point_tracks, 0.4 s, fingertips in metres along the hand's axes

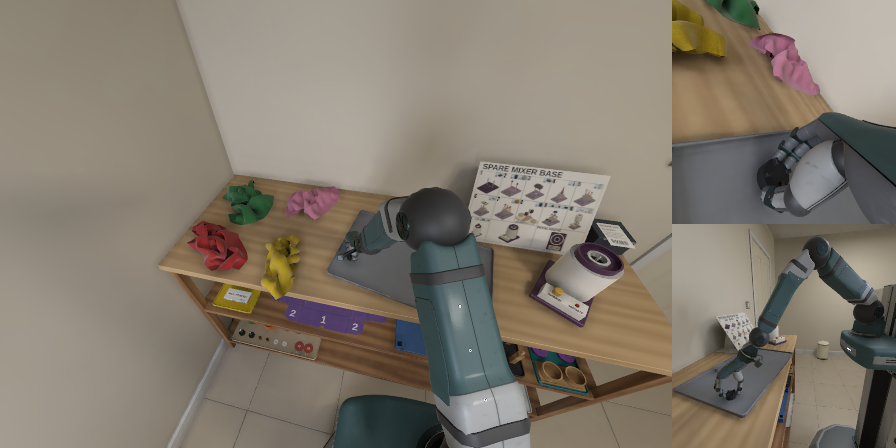R 59 110 952, -1 68 73, -20 -72 66, 30, tips 16 23 124, 24 68 125, 7 68 125. Base. Camera 780, 0 -70 -71
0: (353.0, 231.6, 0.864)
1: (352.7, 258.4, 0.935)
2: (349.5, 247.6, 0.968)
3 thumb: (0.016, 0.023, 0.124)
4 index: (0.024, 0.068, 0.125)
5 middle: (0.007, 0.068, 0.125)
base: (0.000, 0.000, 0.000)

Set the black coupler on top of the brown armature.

0: (377.1, 227.8, 0.832)
1: (373.8, 254.2, 0.909)
2: (372.1, 246.3, 0.932)
3 thumb: (0.017, 0.039, 0.120)
4 index: (0.023, 0.060, 0.123)
5 middle: (0.006, 0.061, 0.122)
